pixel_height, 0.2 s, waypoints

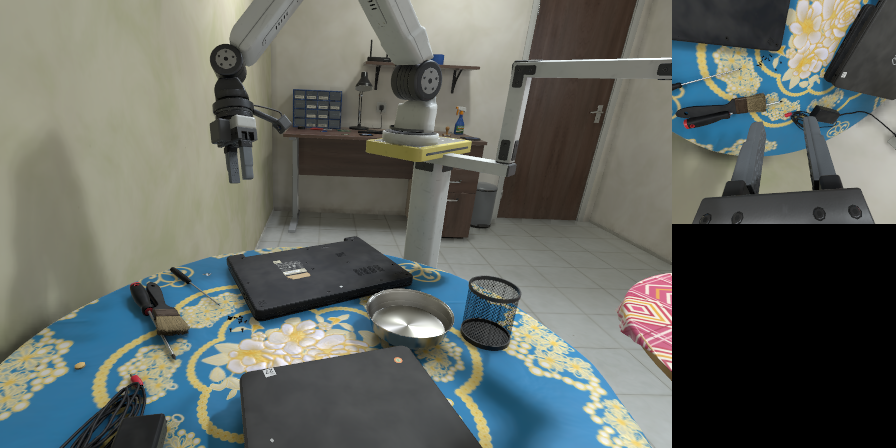R -158 151 643, 15 93 -35, 70 -35 -62, 32. Camera 401, 1 34 94, 100 -4 0

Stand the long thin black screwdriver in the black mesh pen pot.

R226187221513466517500
